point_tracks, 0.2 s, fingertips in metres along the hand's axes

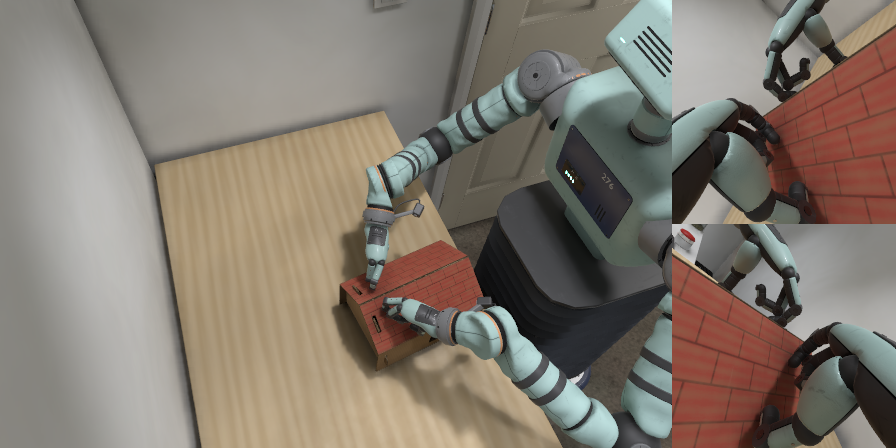R 79 115 1077, -7 83 55, -20 53 -83, 28, tips 13 11 90, 13 67 90, 5 36 62. L 122 187 1029, -34 38 86, 84 54 9, 28, tips 13 -11 90, 13 -66 90, 5 -37 63. Base. Camera 1080, -1 -56 -83
0: (380.6, 230.8, 1.011)
1: (375.6, 272.5, 1.097)
2: (372.3, 286.9, 1.057)
3 thumb: (0.013, 0.011, 0.090)
4 index: (0.013, 0.067, 0.090)
5 middle: (0.005, 0.036, 0.062)
10: (428.0, 303.2, 0.927)
11: (407.7, 325.3, 1.032)
12: (387.5, 312.5, 1.027)
13 thumb: (0.013, -0.011, 0.090)
14 index: (0.013, -0.066, 0.090)
15 middle: (0.005, -0.037, 0.063)
base: (0.000, 0.000, 0.000)

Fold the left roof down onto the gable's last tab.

0: (381.0, 233.2, 1.013)
1: (376.2, 273.8, 1.101)
2: (372.9, 289.0, 1.060)
3 thumb: (0.013, 0.010, 0.091)
4 index: (0.013, 0.069, 0.094)
10: (426.8, 303.1, 0.931)
11: (407.8, 325.8, 1.036)
12: (386.4, 312.2, 1.032)
13 thumb: (0.013, -0.010, 0.091)
14 index: (0.012, -0.072, 0.093)
15 middle: (0.005, -0.037, 0.062)
